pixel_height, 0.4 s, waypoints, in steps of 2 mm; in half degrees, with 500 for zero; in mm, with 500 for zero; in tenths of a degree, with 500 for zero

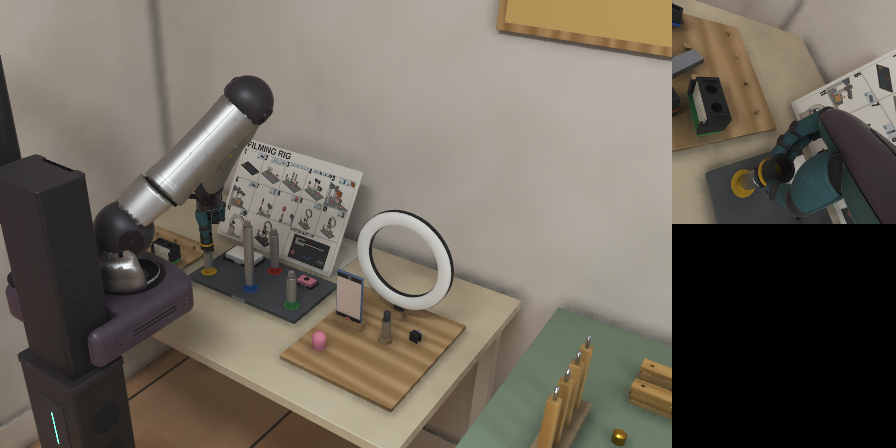R -326 915 1627, -1 100 2, -17 -2 98, 23, tips 15 26 124, 24 64 126, 7 65 125, -10 43 56, -22 42 51. Base. Camera 1781, 1 47 88, 100 -2 0

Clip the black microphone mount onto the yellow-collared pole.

R205237429499499501485t503527491i497485495m499487495r500500500l500500500 B500500500
